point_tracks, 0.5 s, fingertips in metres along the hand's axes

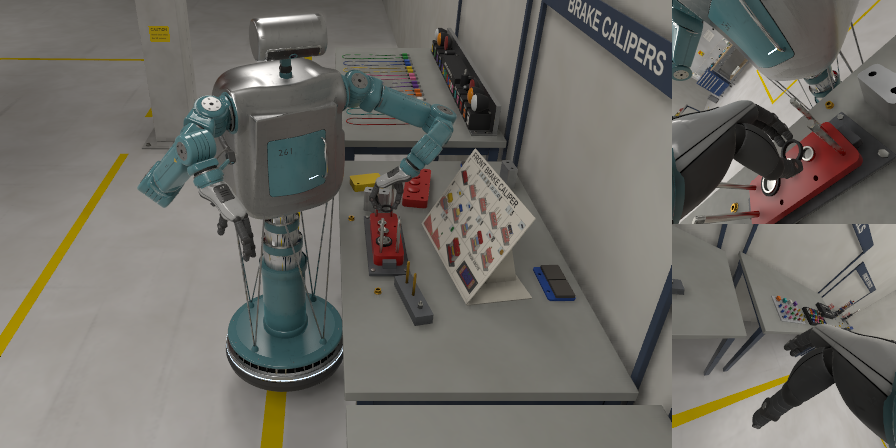R -222 39 1362, -1 85 53, 65 41 -64, 96, tips 15 -12 123, 21 106 124, 4 106 125. L 156 -58 1901, -1 85 53, 100 0 2, 32, tips 16 -22 125, 24 -69 126, 6 -69 125. Base. Camera 1074, 1 -85 -53
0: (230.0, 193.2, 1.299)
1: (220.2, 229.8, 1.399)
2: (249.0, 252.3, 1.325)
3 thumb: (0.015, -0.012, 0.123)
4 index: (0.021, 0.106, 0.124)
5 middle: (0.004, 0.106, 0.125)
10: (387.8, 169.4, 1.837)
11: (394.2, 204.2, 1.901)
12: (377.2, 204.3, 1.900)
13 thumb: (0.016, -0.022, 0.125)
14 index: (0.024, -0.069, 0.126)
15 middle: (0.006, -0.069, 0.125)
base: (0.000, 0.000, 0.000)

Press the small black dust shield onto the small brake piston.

10: (384.0, 178.5, 1.858)
11: (388.1, 212.7, 1.921)
12: (376.0, 212.7, 1.921)
13 thumb: (0.015, -0.026, 0.124)
14 index: (0.024, -0.067, 0.125)
15 middle: (0.006, -0.067, 0.125)
